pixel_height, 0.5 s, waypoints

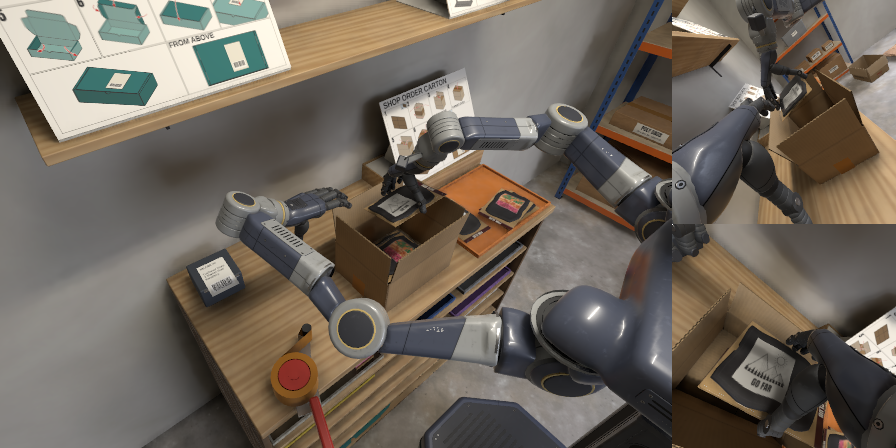R 172 667 763, 13 98 -16, -61 20 77, 96, tips 16 -19 119, 22 112 121, 4 111 124, -12 112 119, -28 102 103. L -30 650 635, 29 93 23, -72 37 -58, 96, tips 15 36 106, 21 -129 107, 4 -130 108, -12 -131 104, -31 -125 83. Base. Camera 932, 0 70 71, 100 0 0

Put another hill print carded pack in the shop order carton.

R394240115499498500500t498510502i499481506m500491502r499500500l500500500 L322230283t500500500m500500500r499499500l500500500 B500500500
